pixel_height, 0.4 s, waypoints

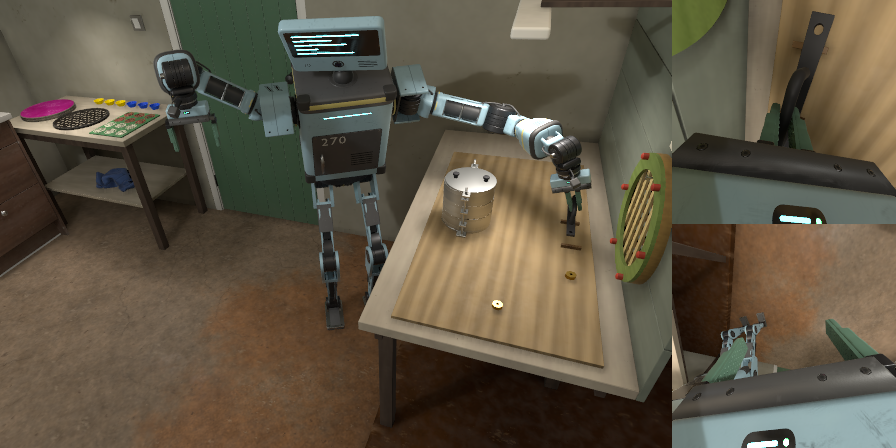R -450 545 1206, 0 100 0, -99 0 -14, 110. L 726 853 1210, 32 94 -14, -86 35 38, 13. Base. Camera 973, -4 58 81, 100 7 0

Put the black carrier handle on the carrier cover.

R196143428 L561161232500524500487
